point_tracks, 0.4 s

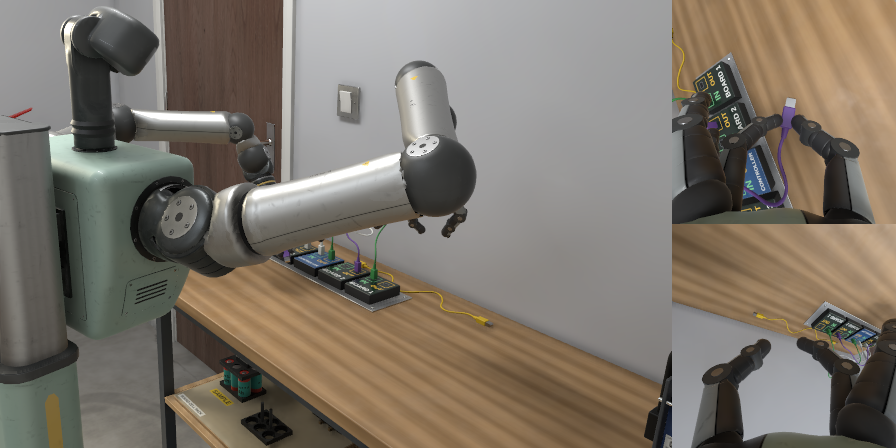R 183 7 1258, 10 75 66, -95 -13 29, 30, tips 0 -25 145, 23 102 129, 0 23 147, -23 102 129. L -117 58 1576, 34 93 -11, -94 33 -9, 9, tips 0 18 145, 23 -85 141, 0 -9 146, -23 -86 141. Base. Camera 1427, 4 -95 -30
0: (432.2, 176.2, 1.180)
1: (445.4, 228.6, 1.251)
2: (419.3, 225.1, 1.265)
3: (0.000, -0.025, 0.145)
4: (0.023, 0.102, 0.129)
5: (0.000, 0.023, 0.147)
6: (-0.023, 0.102, 0.129)
10: (268.6, 200.5, 1.590)
11: (279.7, 249.8, 1.575)
12: (291.2, 245.7, 1.577)
13: (0.000, 0.018, 0.145)
14: (0.023, -0.085, 0.141)
15: (0.000, -0.009, 0.146)
16: (-0.023, -0.086, 0.141)
base: (0.000, 0.000, 0.000)

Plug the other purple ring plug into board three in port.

0: (432.2, 176.3, 1.180)
1: (445.4, 228.7, 1.251)
2: (419.1, 225.3, 1.266)
4: (0.023, 0.103, 0.129)
10: (260.0, 187.3, 1.613)
11: (281.2, 231.9, 1.634)
12: (288.0, 228.5, 1.628)
13: (0.000, 0.000, 0.137)
14: (0.023, -0.079, 0.145)
15: (0.000, 0.017, 0.131)
16: (-0.023, -0.079, 0.145)
